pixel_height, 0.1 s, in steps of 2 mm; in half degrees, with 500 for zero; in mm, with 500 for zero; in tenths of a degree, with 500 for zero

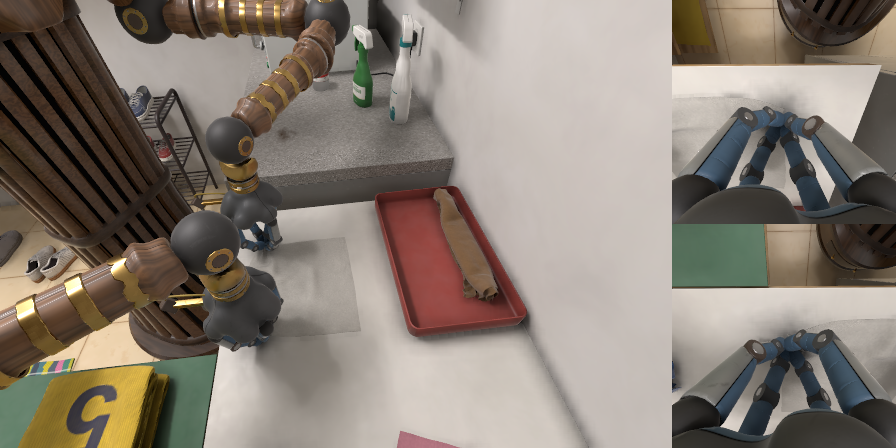R -179 580 248, 0 100 -1, 64 0 77, 3, tips 0 -7 180, 13 -1 174, 4 16 175, -4 5 181. L -204 579 483, 0 100 0, -77 0 64, 3, tips 0 9 181, 12 1 176, 2 -14 177, -5 -3 181. Base. Camera 1419, -4 74 68, 100 5 0

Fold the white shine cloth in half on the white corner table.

R258334418501500500497t500524484i481501488m496478486r534494477 L264241419500500500497t500474484i476499484m498527482r536503476 B500500500
